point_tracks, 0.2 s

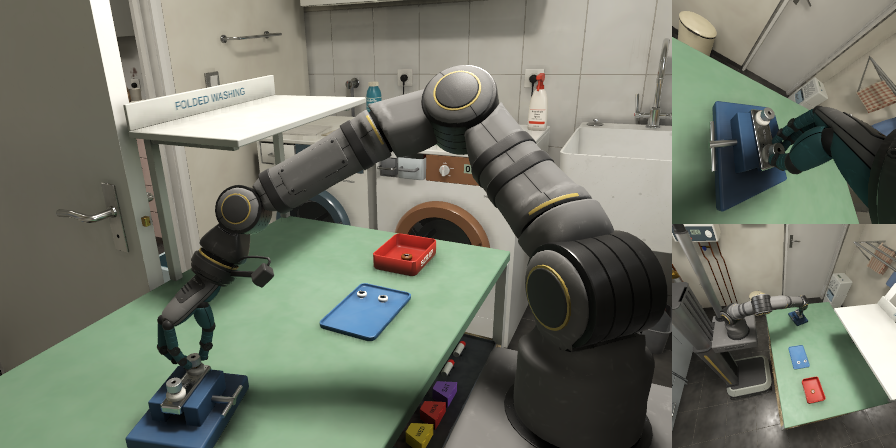R -198 184 741, 7 93 37, -88 23 -41, 11, tips 11 26 105, 20 50 106, 6 51 105. Base. Camera 512, -6 -93 -36
0: (176.2, 278.8, 0.696)
1: (203.2, 351.9, 0.747)
2: (180.7, 359.5, 0.734)
3: (0.011, 0.026, 0.105)
4: (0.020, 0.050, 0.106)
5: (0.006, 0.051, 0.105)
base: (0.000, 0.000, 0.000)

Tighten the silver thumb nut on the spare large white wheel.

0: (177.5, 279.2, 0.698)
1: (199.7, 356.3, 0.740)
2: (185.8, 356.3, 0.743)
3: (0.015, 0.039, 0.101)
4: (0.019, 0.044, 0.104)
5: (0.005, 0.047, 0.103)
